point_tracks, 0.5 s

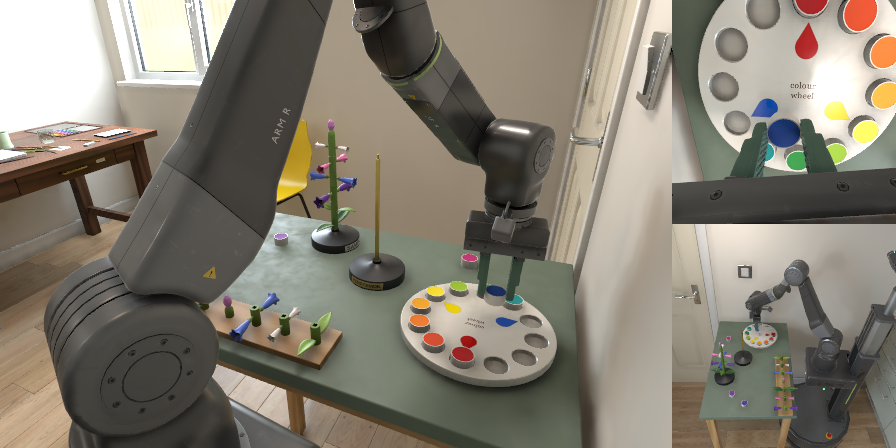R 253 102 661, 3 90 43, -93 -13 33, 31. Base. Camera 1258, -3 -90 -43
0: (506.6, 218.9, 0.609)
1: (512.6, 290.8, 0.652)
2: (478.3, 284.9, 0.669)
base: (0.000, 0.000, 0.000)

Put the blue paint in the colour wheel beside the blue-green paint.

0: (548.5, 231.9, 0.604)
1: (551.2, 303.3, 0.647)
2: (517.6, 297.5, 0.664)
